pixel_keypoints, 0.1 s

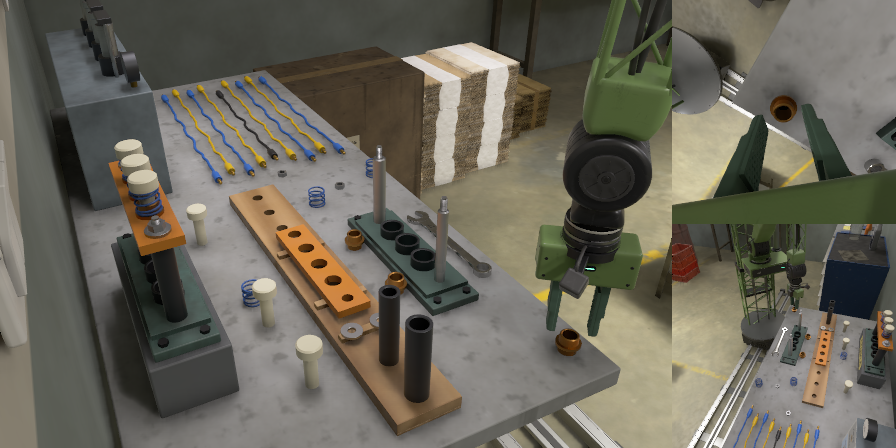R 304 135 820, 4 84 53, -97 -11 23, 39. Base. Camera 600, -4 -85 -53

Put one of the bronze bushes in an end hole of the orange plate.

R747542502755659501707650502 B500500500
